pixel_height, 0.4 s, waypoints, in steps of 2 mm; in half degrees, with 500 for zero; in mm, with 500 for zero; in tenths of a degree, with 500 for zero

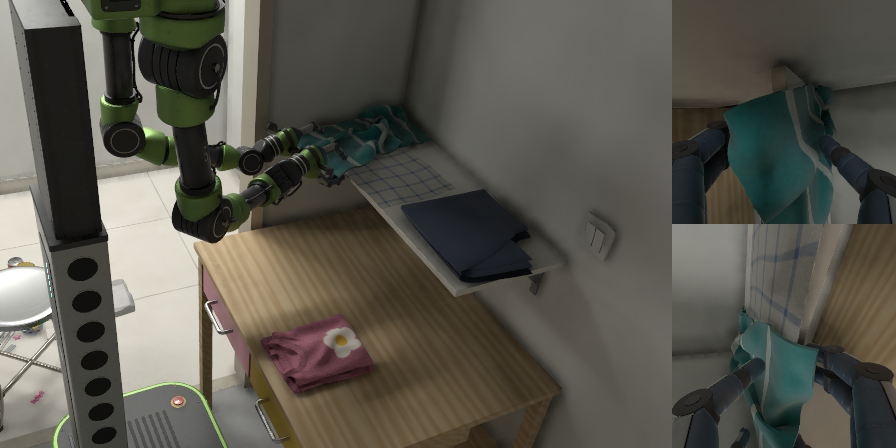R 116 1016 1707, 71 40 58, -18 90 -41, 37, tips 0 -27 145, 12 27 146, -12 27 146. L 40 1024 1846, 67 32 67, 43 -90 1, 68, tips 0 42 145, 12 -42 147, -12 -43 147. Base. Camera 2104, 6 58 81, 99 -10 0

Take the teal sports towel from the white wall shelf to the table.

R338165545501500500489t500504499i500495499m500495499 L309139543500500498482t500488499i500511500m500511500
